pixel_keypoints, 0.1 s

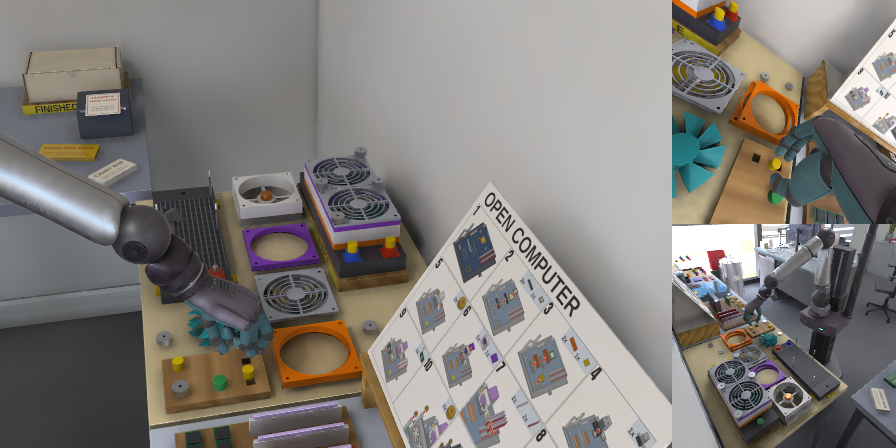R -145 178 1159, -3 84 54, 100 -1 7, 23, tips 15 29 123, 23 66 125, 6 67 125, -10 41 65, -21 39 59. Base. Camera 848, 2 -84 -54

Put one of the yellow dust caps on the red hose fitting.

R408588495398687495422686495t501509498i500495499m500495499r500500498l500501499 B500500500
